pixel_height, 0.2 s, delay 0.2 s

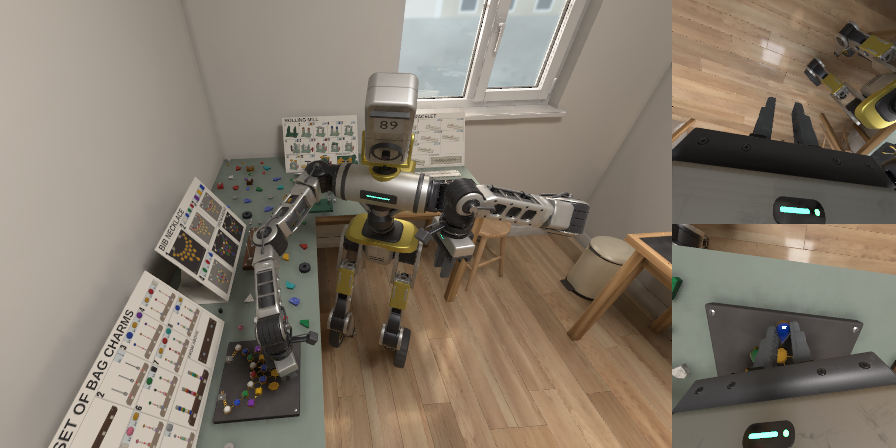R -132 841 409, 11 99 5, 41 0 -91, 18. L 254 559 520, -1 100 0, -18 -1 98, 24. Base. Camera 877, -1 63 78, 100 1 0

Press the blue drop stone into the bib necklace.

R291371017500500500489 L441267317 B500500500
